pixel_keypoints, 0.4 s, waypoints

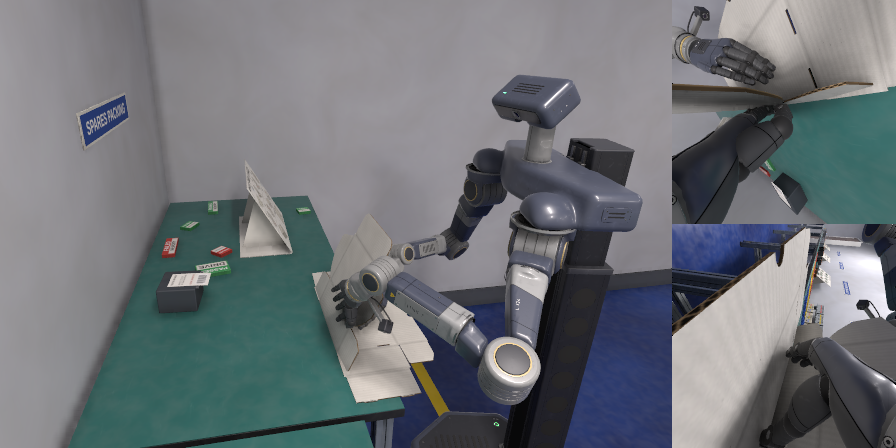R 57 258 1279, -82 57 4, 18 32 -93, 96, tips 12 -11 122, 20 107 123, 4 107 126, -12 107 122, -28 104 102. L -42 226 1092, -87 43 25, -34 -14 -93, 39, tips 55 -90 71, 34 -134 106, 4 -153 102, -18 -145 97, -39 -123 85. Base. Camera 1552, 1 -93 -38

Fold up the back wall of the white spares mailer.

R552600502514621500521650507t512503501i505493503m500500500r500500500 L525587555484631532493633537t500500500i482482477m500499500r500500501l500500500 B500500500
